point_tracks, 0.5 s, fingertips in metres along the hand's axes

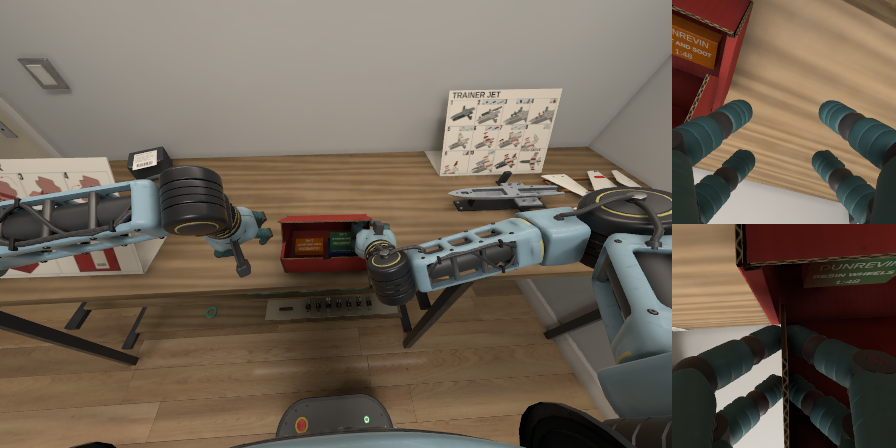R 80 15 566, -4 -31 95, -100 -2 -5, 0, tips 19 -6 129, 19 6 130, -19 6 130, -19 -5 130. L -192 31 482, -10 26 96, -90 38 -19, 40, tips 19 29 132, 19 -27 132, -19 -27 132, -19 27 132. Base. Head -4 48. Camera 1364, 0 -67 -75
0: (376.7, 248.8, 0.452)
1: (370.4, 229.0, 0.566)
2: (362.6, 228.9, 0.565)
3 thumb: (0.019, -0.006, 0.129)
4 index: (0.019, 0.006, 0.130)
5 middle: (-0.019, 0.006, 0.130)
6 ring: (-0.019, -0.005, 0.130)
10: (224.9, 222.9, 0.367)
11: (232.1, 242.9, 0.477)
12: (259.3, 232.0, 0.488)
13 thumb: (0.019, 0.029, 0.132)
14 index: (0.019, -0.027, 0.132)
15 middle: (-0.019, -0.027, 0.132)
16 ring: (-0.019, 0.027, 0.132)
base: (0.000, 0.000, 0.000)
head: (-0.067, 0.839)

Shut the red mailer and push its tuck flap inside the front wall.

0: (376.7, 249.0, 0.452)
1: (370.3, 229.0, 0.566)
2: (362.5, 228.9, 0.565)
3 thumb: (0.019, 0.021, 0.111)
4 index: (0.019, -0.035, 0.092)
5 middle: (-0.019, -0.036, 0.090)
6 ring: (-0.019, 0.035, 0.092)
10: (238.3, 160.7, 0.339)
11: (250.7, 216.7, 0.432)
12: (268.9, 189.1, 0.461)
13 thumb: (0.019, 0.033, 0.131)
14 index: (0.019, -0.033, 0.132)
15 middle: (-0.019, -0.033, 0.131)
16 ring: (-0.019, 0.033, 0.132)
